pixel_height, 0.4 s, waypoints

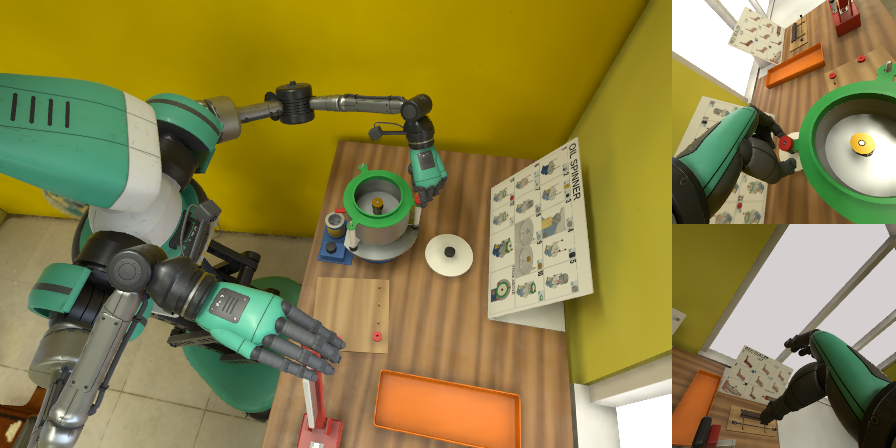R -91 558 148, 46 87 -19, 80 -50 -33, 96, tips 15 -12 123, 21 106 124, 4 106 125, -13 107 122, -28 104 102. L 134 899 590, 0 100 1, -24 -1 97, 18, tips 14 -26 124, 14 -75 126, 6 -43 74, -10 -40 66, -21 -39 60. Base. Camera 1129, -7 86 50, 100 8 0

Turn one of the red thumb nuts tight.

R300338571500500500500 L415203230500500501497t500501500i502508499m500500500r500500500l500500500 B500500500
